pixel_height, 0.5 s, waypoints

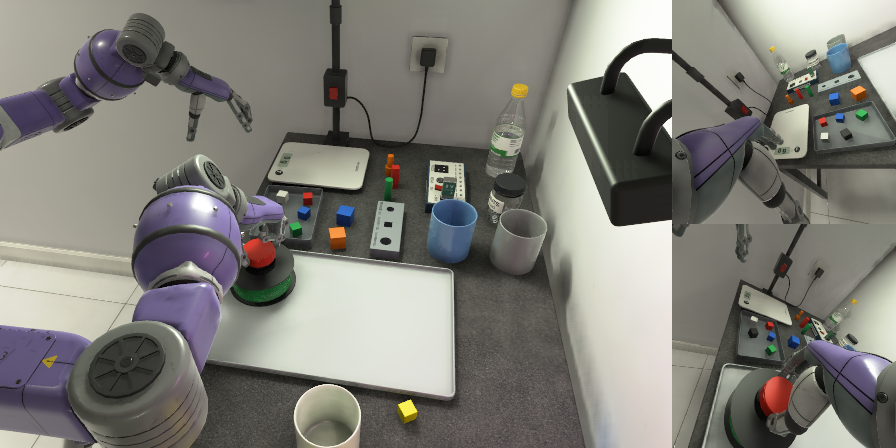R -133 564 592, 0 100 0, 63 0 78, 49, tips 15 14 124, 24 78 125, 6 77 125, -10 43 56. L -244 498 878, 0 100 0, -93 0 -35, 96, tips 15 12 123, 21 -106 124, 4 -106 125, -13 -107 122. Base. Camera 649, 0 65 76, 100 0 0

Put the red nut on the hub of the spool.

R258249082500551500486t501519497i499490498m500491497r500500500 L218130151 B500500500
